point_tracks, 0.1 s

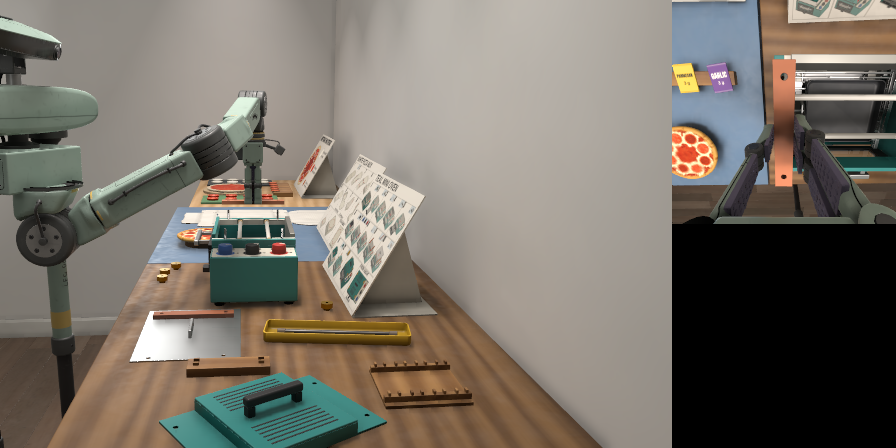R -223 -74 1736, -2 98 19, 13 20 -97, 23. Base. Camera 473, 2 -98 -20
0: (251.8, 150.8, 1.713)
1: (252.1, 194.4, 1.757)
2: (252.1, 196.9, 1.715)
base: (0.000, 0.000, 0.000)

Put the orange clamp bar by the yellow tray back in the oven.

0: (252.0, 155.0, 1.716)
1: (252.3, 198.5, 1.756)
2: (252.4, 200.6, 1.724)
